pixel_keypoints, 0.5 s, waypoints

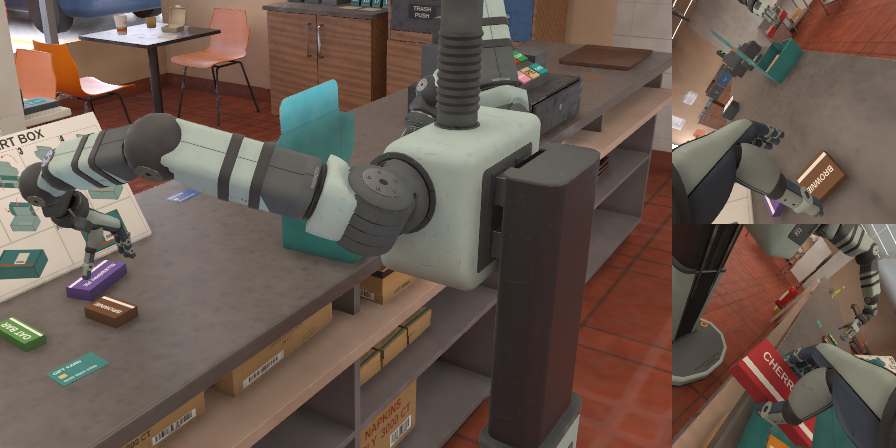R 158 -86 1667, 2 92 39, -62 31 -72, 50, tips 13 9 104, 18 72 106, 4 72 105, -11 71 102. L -398 68 1381, 1 92 39, -54 34 -77, 81, tips 13 11 103, 18 -89 104, 3 -89 106, -10 -90 102. Base. Camera 1654, -2 -92 -39

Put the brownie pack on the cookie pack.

R574356500580432497566443503t500517498i500491499m499494499r500498500 L260471511246581511290549511t500500500i500500500m500500500r500500500 B500500500
